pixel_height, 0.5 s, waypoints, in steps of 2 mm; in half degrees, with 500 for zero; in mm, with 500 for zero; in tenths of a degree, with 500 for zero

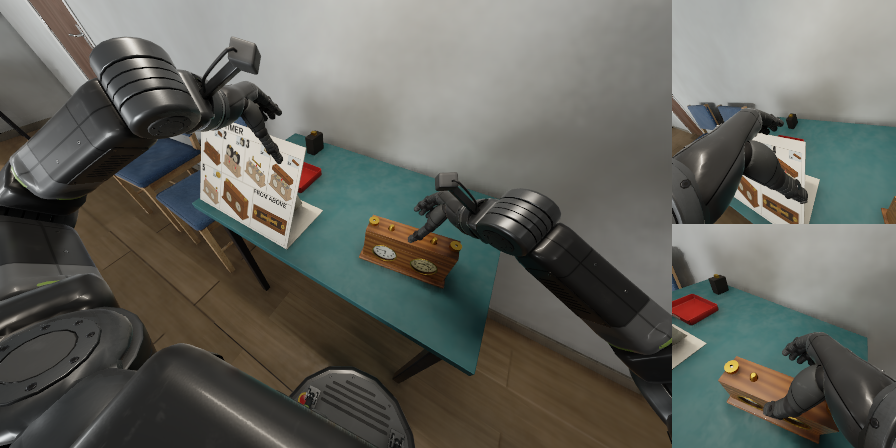R 178 399 339, -46 87 20, 39 0 92, 79, tips 15 0 125, 21 94 126, 4 94 126, -12 94 121, -28 95 107. L -123 216 418, 37 86 34, 14 30 -94, 96, tips 15 12 123, 21 -106 124, 4 -106 125, -13 -107 122, -28 -104 102. Base. Camera 1346, -2 76 65, 100 3 0

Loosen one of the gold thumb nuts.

R416222474500500500501t500499500i500501500m500500500r500500500l500500500 L293129575510547546500 B500500500
